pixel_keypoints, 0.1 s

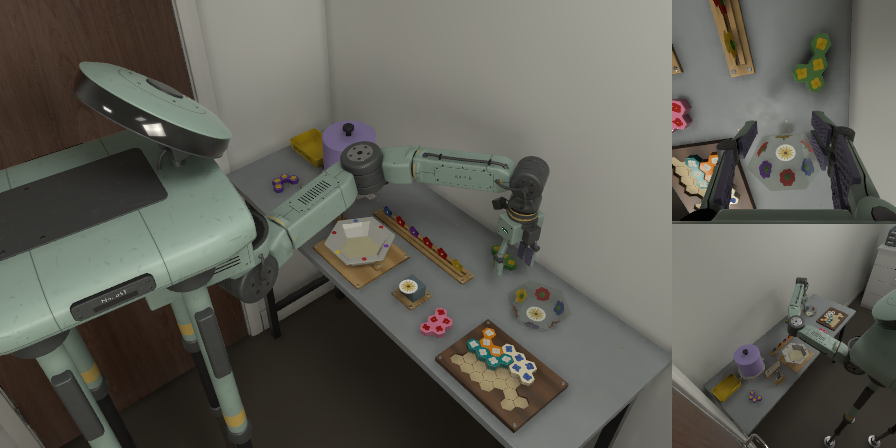R 407 88 1423, 5 74 67, 88 -35 32, 67. Base. Camera 1131, -5 -74 -67

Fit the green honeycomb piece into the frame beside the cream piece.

R678478528656545528686525526 B500500500
